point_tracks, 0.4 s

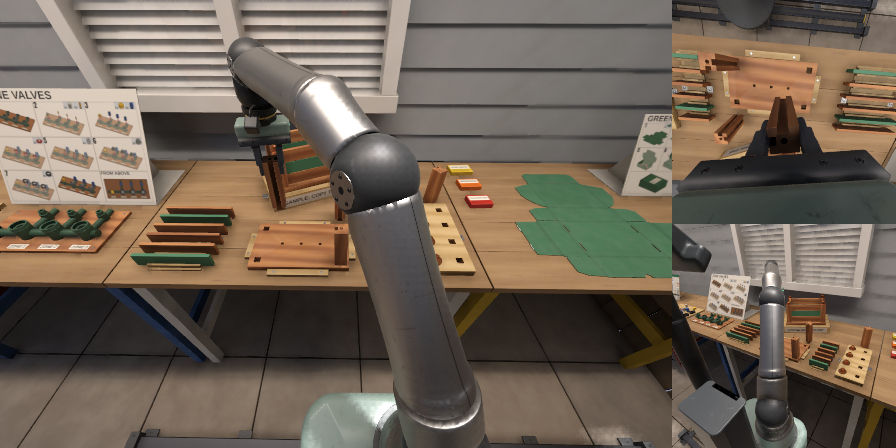R -157 -136 615, 0 72 70, -99 11 -11, 36. Base. Camera 1446, 0 -71 -71
0: (260.9, 118.8, 0.531)
1: (282.6, 166.9, 0.618)
2: (259.6, 168.8, 0.612)
base: (0.000, 0.000, 0.000)

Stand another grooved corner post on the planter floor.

0: (243.9, 142.0, 0.613)
1: (258.3, 182.4, 0.697)
2: (251.2, 182.4, 0.697)
